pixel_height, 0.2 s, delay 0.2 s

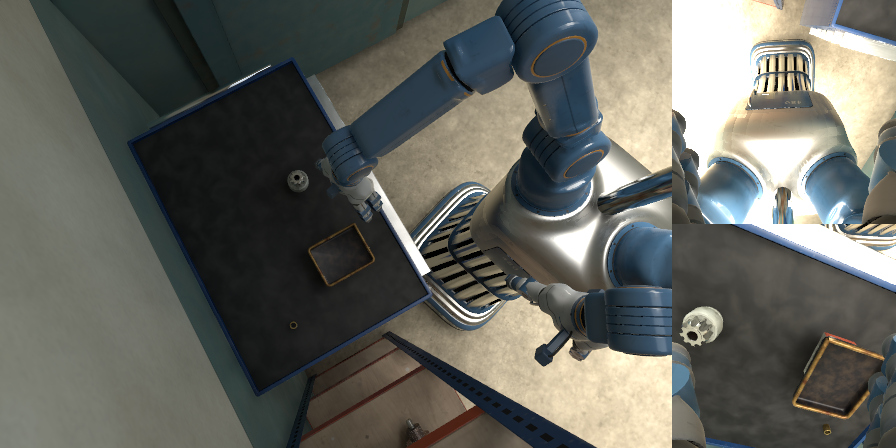R 26 918 226, 0 100 0, 72 0 -69, 115, tips 0 -72 116, 15 70 117, -15 70 117. L 344 743 -23, 0 100 0, -72 0 69, 115, tips 0 72 116, 15 -71 117, -15 -71 117. Camera 1087, 1 99 16, 100 -1 0

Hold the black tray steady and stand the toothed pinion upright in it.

R345189139 L550313344500500500500
